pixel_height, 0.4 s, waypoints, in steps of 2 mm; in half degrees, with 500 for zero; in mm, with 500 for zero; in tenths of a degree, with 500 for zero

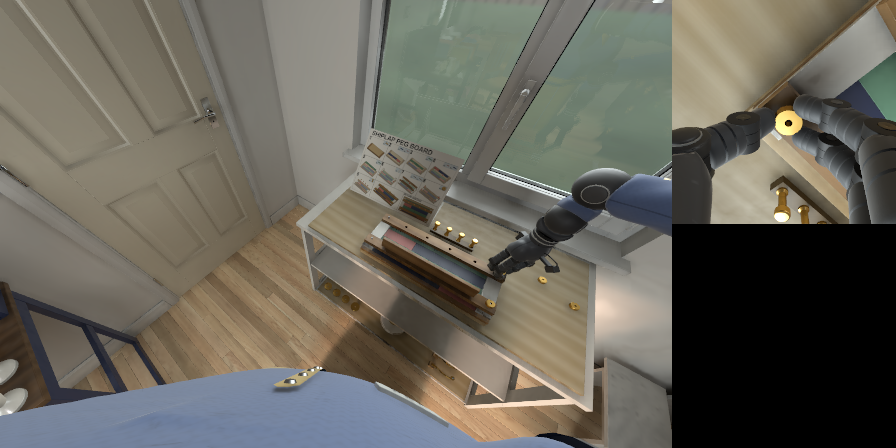R 565 684 371, -1 100 1, -99 -1 -14, 14, tips 0 -18 176, 15 17 177, -15 19 177. Base. Camera 1516, 0 76 65, 100 1 0

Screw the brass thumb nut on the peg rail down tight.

R503270415500591500486t500511496i500492497m500491497 B500500500
